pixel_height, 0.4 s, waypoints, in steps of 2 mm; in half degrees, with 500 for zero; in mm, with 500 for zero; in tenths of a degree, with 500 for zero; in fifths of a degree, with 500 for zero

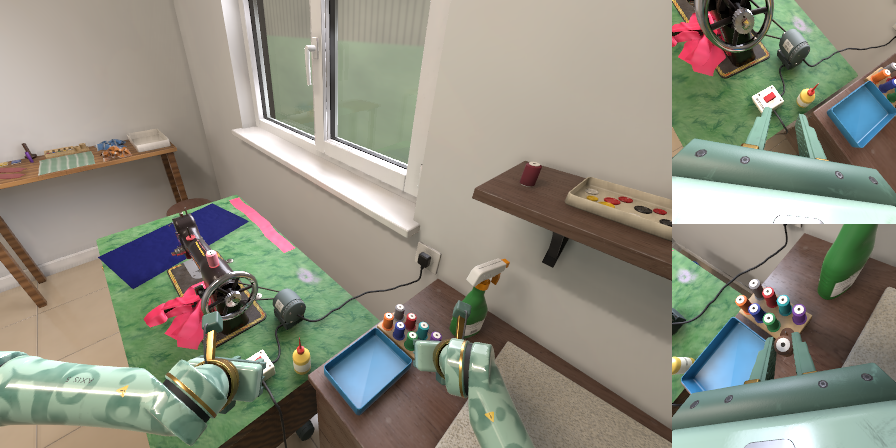R 204 577 383, 4 75 66, 100 0 -6, 23. L -164 530 320, 7 74 67, 99 1 -11, 34. Base. Head 18 34. Camera 1476, 0 56 83, 100 0 0

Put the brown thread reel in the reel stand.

R428337450501500500494 L246363473 B500500500 E500501
